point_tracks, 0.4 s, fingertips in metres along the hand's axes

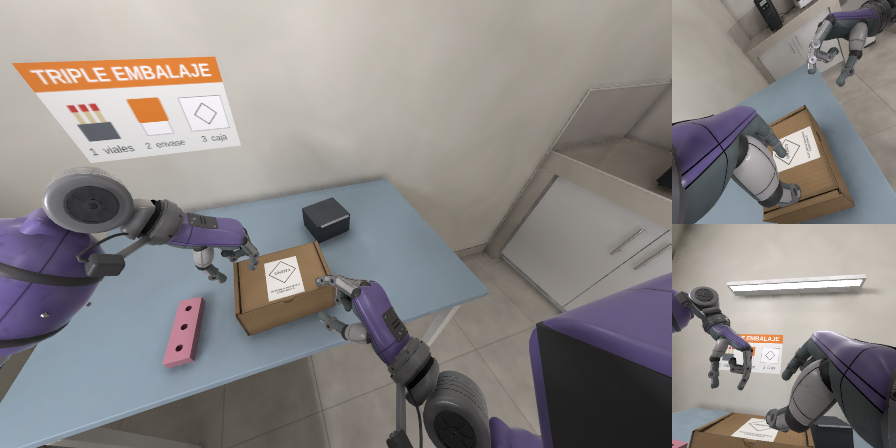R -21 127 376, -78 0 63, -6 -99 -8, 27, tips 15 18 124, 15 76 125, 7 44 74, -10 40 66. L -186 88 421, 0 74 67, -86 34 -37, 24, tips 15 -19 124, 15 -74 126, 6 -44 74, -10 -40 66. Base. Camera 529, 0 -74 -67
0: (389.2, 317.8, 0.300)
1: (323.5, 312.3, 0.377)
2: (321.6, 285.0, 0.374)
3 thumb: (0.015, 0.018, 0.124)
4 index: (0.015, 0.076, 0.125)
5 middle: (0.007, 0.044, 0.074)
6 ring: (-0.010, 0.040, 0.066)
10: (212.4, 222.3, 0.340)
11: (223.4, 274.7, 0.413)
12: (247.8, 264.9, 0.429)
13 thumb: (0.015, -0.019, 0.124)
14 index: (0.015, -0.074, 0.126)
15 middle: (0.006, -0.044, 0.074)
16 ring: (-0.010, -0.040, 0.066)
base: (0.000, 0.000, 0.000)

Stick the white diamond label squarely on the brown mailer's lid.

0: (389.4, 317.9, 0.300)
1: (323.7, 312.5, 0.377)
2: (321.8, 285.0, 0.374)
10: (181.9, 212.0, 0.326)
11: (195.9, 269.1, 0.397)
12: (227.5, 257.3, 0.417)
13 thumb: (0.015, -0.014, 0.124)
14 index: (0.015, -0.080, 0.126)
15 middle: (0.006, -0.043, 0.074)
